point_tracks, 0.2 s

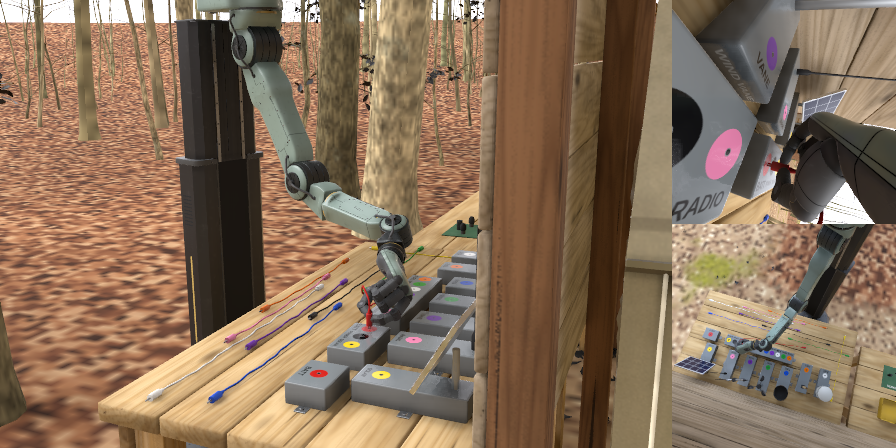R 69 204 1566, -68 65 -35, 57 16 -81, 0, tips 22 41 129, 27 67 132, 8 54 76, -14 52 67. Base. Camera 625, -2 -97 -23
0: (402.4, 279.7, 1.607)
1: (364.0, 316.0, 1.574)
2: (369.7, 318.5, 1.558)
3: (0.022, 0.041, 0.129)
4: (0.027, 0.067, 0.132)
5: (0.008, 0.054, 0.076)
6: (-0.014, 0.052, 0.067)
base: (0.000, 0.000, 0.000)

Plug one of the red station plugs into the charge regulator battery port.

0: (402.1, 280.2, 1.609)
1: (363.7, 316.5, 1.576)
2: (369.2, 319.0, 1.560)
3: (0.024, 0.051, 0.124)
4: (0.027, 0.056, 0.125)
6: (-0.014, 0.052, 0.068)
